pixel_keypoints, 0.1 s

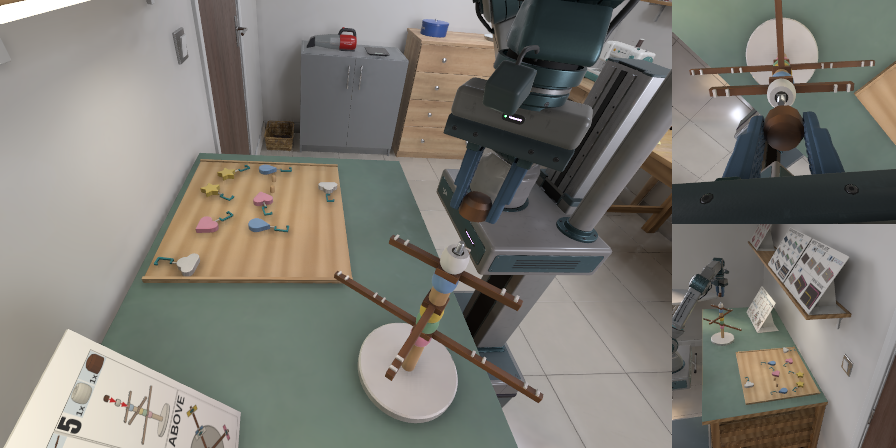R 159 -23 377, -9 77 64, -83 -41 38, 31. Base. Camera 597, 8 -76 -64

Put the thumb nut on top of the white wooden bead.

R689312501649476515633466485 B500500500
